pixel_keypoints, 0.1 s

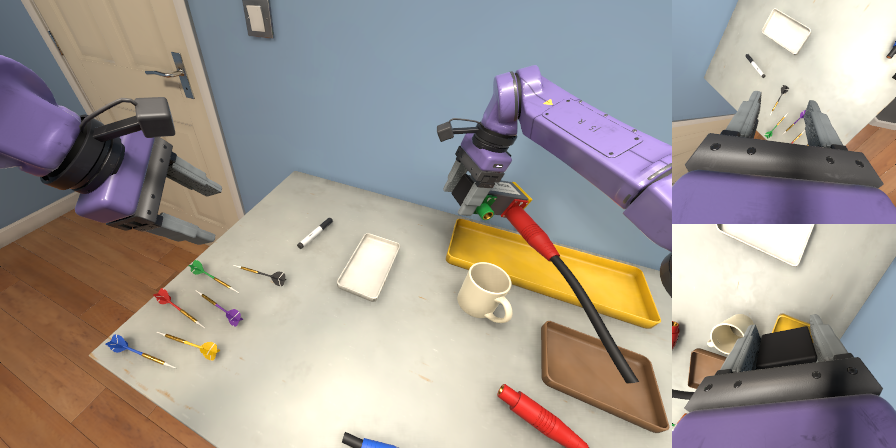R 259 -56 607, -16 73 67, -11 -69 72, 68. L -173 -16 378, 42 33 85, 3 93 -38, 60. Base. Camera 562, 0 -74 -67

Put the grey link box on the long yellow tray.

R656389500643486499619454487 L267412495363524496371441496 B500500500
